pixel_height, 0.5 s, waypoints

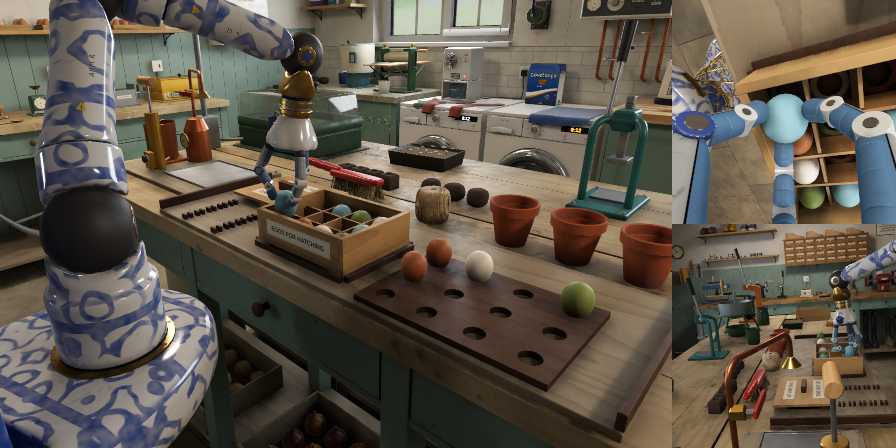R -99 276 860, -16 99 1, 99 16 -2, 33, tips 0 -23 146, 22 12 146, -22 13 146. Base. Camera 386, -1 36 93, 100 2 0

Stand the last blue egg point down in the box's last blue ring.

R284209081501500499485t500505498i493496497m505496498 B500500500
